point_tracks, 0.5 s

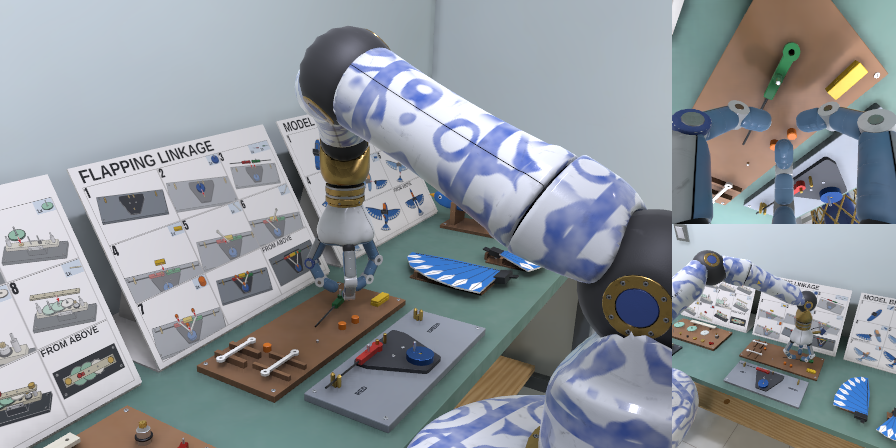R 16 109 1067, 1 95 30, 92 11 -39, 26, tips 0 -21 133, 18 11 132, -18 10 132. Base. Camera 485, 1 -95 -32
0: (344.4, 219.6, 1.031)
1: (331.7, 289.8, 1.076)
2: (358.5, 294.2, 1.059)
3: (0.000, -0.021, 0.133)
4: (0.018, 0.011, 0.132)
5: (-0.018, 0.010, 0.132)
base: (0.000, 0.000, 0.000)

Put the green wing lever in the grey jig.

0: (341.5, 224.2, 1.061)
1: (328.5, 292.0, 1.107)
2: (354.7, 296.3, 1.090)
3: (0.000, -0.022, 0.133)
4: (0.018, 0.011, 0.133)
5: (-0.018, 0.011, 0.133)
